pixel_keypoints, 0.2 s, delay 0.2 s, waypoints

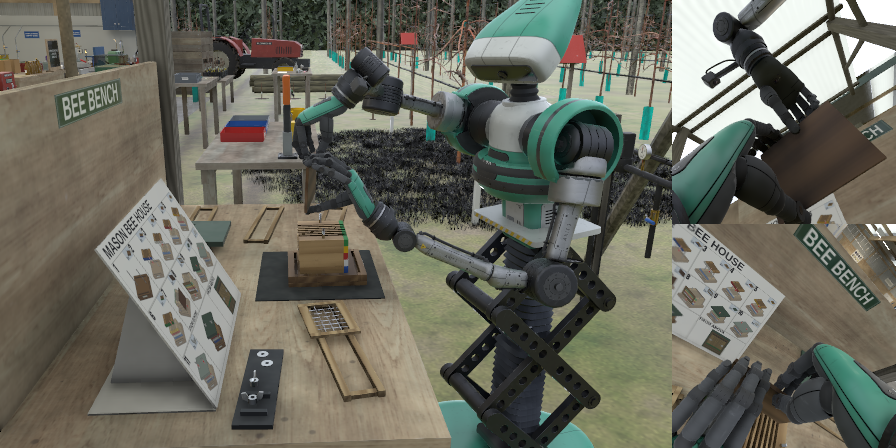R -51 -137 1270, -8 94 34, -100 -9 2, 0, tips 15 38 124, 21 53 126, 4 53 124, -13 53 122, -28 50 109. L -53 -81 1247, -100 -2 4, -1 95 30, 91, tips 15 9 124, 20 -98 125, 4 -97 126, -13 -97 122, -28 -95 107. Base. Camera 547, 0 -95 -30

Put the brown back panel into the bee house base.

R478316501480402500470401500t505536481i498478489m500492496r501496498l500500500 L531441500474480501473398499t500501500i500499500m500498500r500499500l500499501 B500500500
